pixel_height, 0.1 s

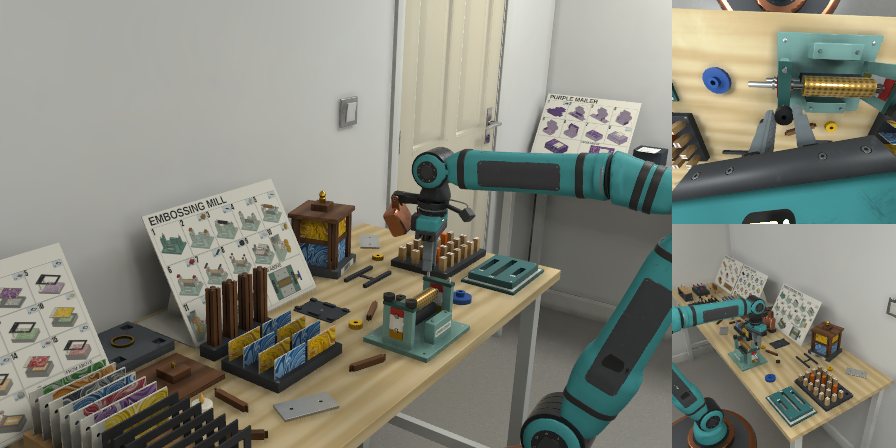R 226 615 1603, 0 100 0, -36 0 -93, 24. Base. Camera 756, 1 31 95, 100 -2 0

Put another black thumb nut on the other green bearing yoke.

R428264138500500500476 B500500500
